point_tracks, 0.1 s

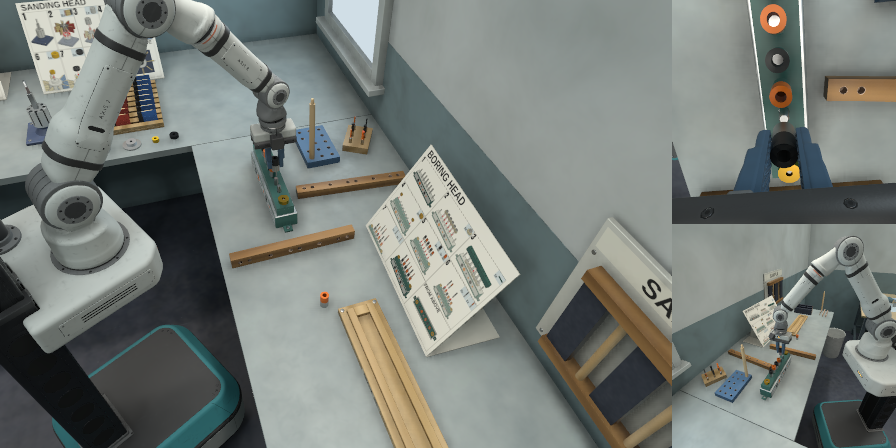R -166 -167 1327, -5 68 73, 94 -22 26, 20. Base. Camera 1019, 4 -68 -73
0: (272.0, 125.1, 1.240)
1: (266.9, 163.0, 1.322)
2: (281.2, 160.3, 1.333)
base: (0.000, 0.000, 0.000)

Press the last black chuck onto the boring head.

0: (272.5, 132.1, 1.255)
1: (270.9, 168.5, 1.340)
2: (278.1, 167.1, 1.346)
